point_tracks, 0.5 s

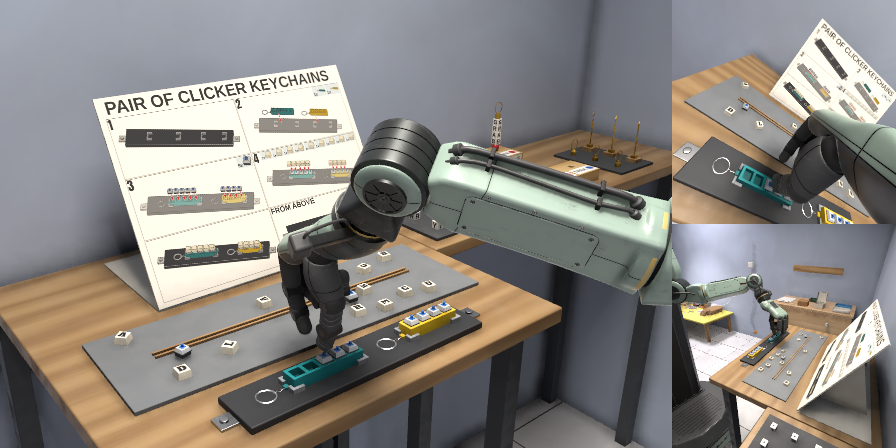R -25 120 847, 1 91 41, -53 -35 77, 10, tips 18 36 148, 21 77 150, 8 53 90, -13 48 80. Base. Camera 486, 0 -93 -38
0: (311.1, 233.0, 0.797)
1: (319.9, 333.7, 0.836)
2: (306.7, 321.9, 0.859)
3: (0.018, 0.036, 0.148)
4: (0.021, 0.077, 0.150)
5: (0.008, 0.053, 0.090)
6: (-0.013, 0.048, 0.080)
base: (0.000, 0.000, 0.000)

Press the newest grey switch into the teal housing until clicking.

0: (312.5, 227.4, 0.800)
1: (321.9, 327.7, 0.839)
2: (308.0, 316.2, 0.861)
3: (0.021, 0.036, 0.149)
4: (0.021, 0.076, 0.150)
5: (0.008, 0.052, 0.089)
6: (-0.013, 0.049, 0.080)
